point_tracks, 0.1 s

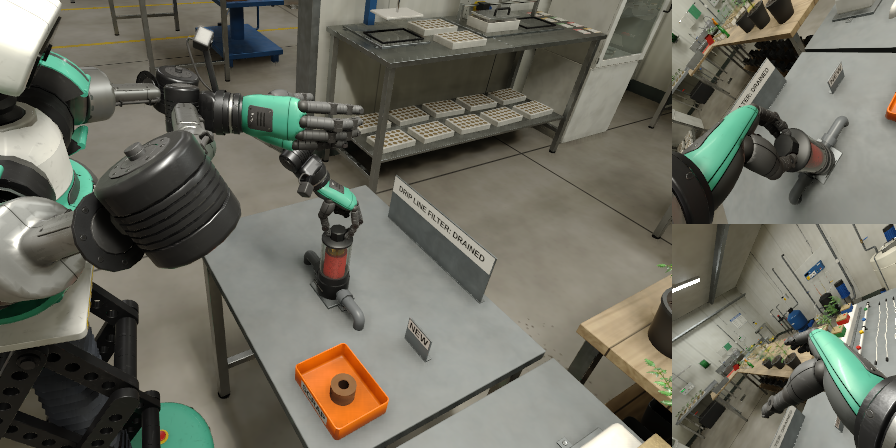R -9 -184 755, 75 -22 62, 65 38 -66, 96, tips 15 -12 123, 21 106 124, 4 106 125, -13 107 122, -28 104 102. L 5 19 1141, -9 80 59, -99 -4 -9, 28, tips 17 -25 124, 24 -68 125, 5 -69 125, -10 -42 56, -22 -42 51. Base. Camera 910, 8 -79 -61
0: (264.3, 111.0, 0.681)
1: (306.4, 97.2, 0.793)
2: (354.3, 113.5, 0.717)
3: (0.015, -0.012, 0.123)
4: (0.021, 0.106, 0.124)
5: (0.004, 0.106, 0.125)
6: (-0.013, 0.107, 0.122)
7: (-0.028, 0.104, 0.102)
10: (342.0, 188.2, 1.070)
11: (326.9, 230.6, 1.139)
12: (347.3, 231.4, 1.144)
13: (0.017, -0.025, 0.124)
14: (0.024, -0.068, 0.125)
15: (0.005, -0.069, 0.125)
16: (-0.010, -0.042, 0.056)
17: (-0.022, -0.042, 0.051)
base: (0.000, 0.000, 0.000)

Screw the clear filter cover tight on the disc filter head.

0: (265.0, 111.5, 0.682)
1: (307.0, 97.7, 0.794)
2: (354.8, 114.1, 0.718)
10: (343.0, 187.6, 1.071)
11: (331.5, 229.0, 1.145)
12: (345.4, 231.8, 1.140)
13: (0.018, -0.062, 0.107)
14: (0.021, -0.050, 0.119)
15: (0.005, -0.051, 0.117)
16: (-0.010, -0.044, 0.055)
17: (-0.021, -0.042, 0.051)
